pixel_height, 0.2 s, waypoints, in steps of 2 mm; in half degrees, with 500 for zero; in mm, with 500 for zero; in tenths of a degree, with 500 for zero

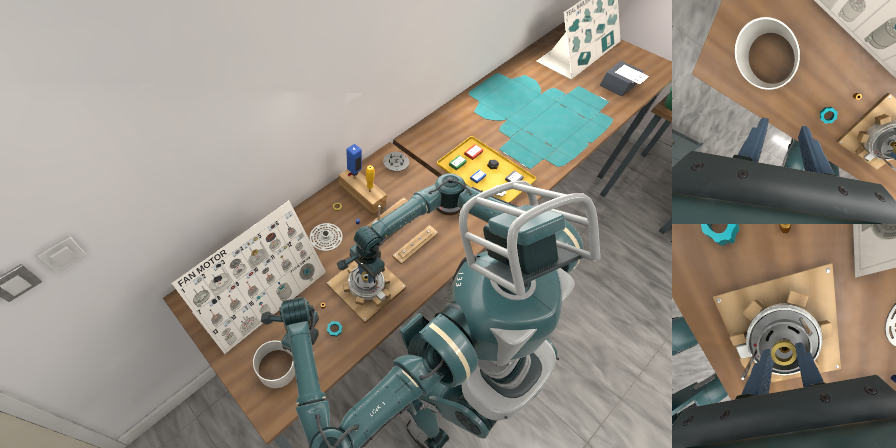R 46 1288 704, 1 100 0, -64 1 76, 32. L -135 1186 440, 0 100 0, 44 0 90, 43. Base. Camera 2147, -3 82 58, 100 4 0

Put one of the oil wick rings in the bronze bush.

R366274428500500501468 L303343480 B500500500
